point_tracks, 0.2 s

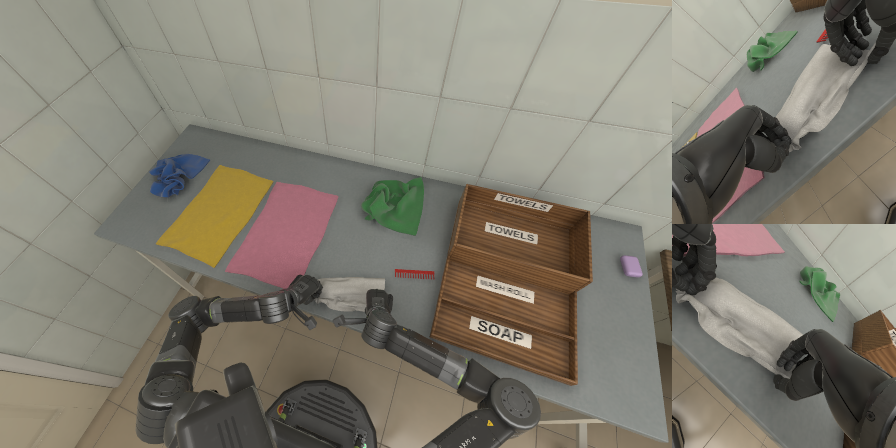R 114 268 1001, 8 52 85, 10 -85 52, 13, tips 15 34 123, 21 62 125, 4 63 125, -12 60 122, -28 62 109. L -71 237 1040, 11 48 87, -54 77 -35, 0, tips 16 -51 117, 21 -57 123, 4 -56 122, -12 -59 121, -28 -61 109. Base. Camera 1010, -7 -53 -84
0: (372.5, 296.2, 0.899)
1: (371.5, 314.1, 0.993)
2: (371.9, 303.7, 1.010)
3: (0.015, 0.034, 0.123)
4: (0.021, 0.062, 0.125)
5: (0.004, 0.063, 0.125)
6: (-0.012, 0.060, 0.122)
7: (-0.028, 0.062, 0.109)
10: (305.9, 284.4, 0.936)
11: (311.3, 298.7, 1.037)
12: (314.8, 293.5, 1.044)
13: (0.016, -0.051, 0.117)
14: (0.021, -0.057, 0.123)
15: (0.004, -0.056, 0.122)
16: (-0.012, -0.059, 0.121)
17: (-0.028, -0.061, 0.109)
base: (0.000, 0.000, 0.000)

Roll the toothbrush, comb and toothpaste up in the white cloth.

0: (372.5, 296.2, 0.899)
1: (371.5, 312.0, 0.996)
2: (371.8, 305.7, 1.006)
3: (0.018, 0.062, 0.111)
4: (0.020, 0.046, 0.119)
5: (0.004, 0.054, 0.121)
6: (-0.012, 0.058, 0.122)
7: (-0.027, 0.060, 0.109)
10: (306.0, 284.4, 0.937)
11: (311.4, 298.8, 1.038)
12: (314.8, 293.5, 1.045)
13: (0.019, -0.063, 0.112)
14: (0.020, -0.045, 0.119)
15: (0.005, -0.052, 0.122)
16: (-0.012, -0.056, 0.121)
17: (-0.028, -0.058, 0.109)
